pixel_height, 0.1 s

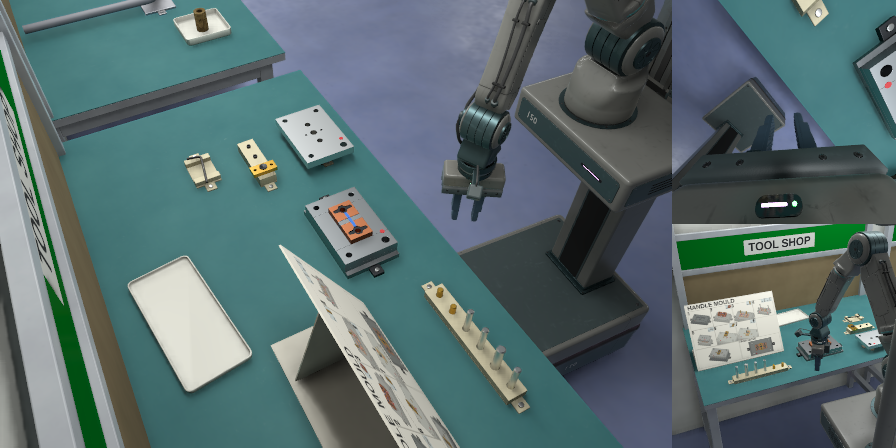R 248 867 795, 0 100 0, -99 0 11, 28. Base. Camera 943, -1 75 66, 100 1 0

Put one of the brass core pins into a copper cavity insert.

R457232073500536500500 B500500500
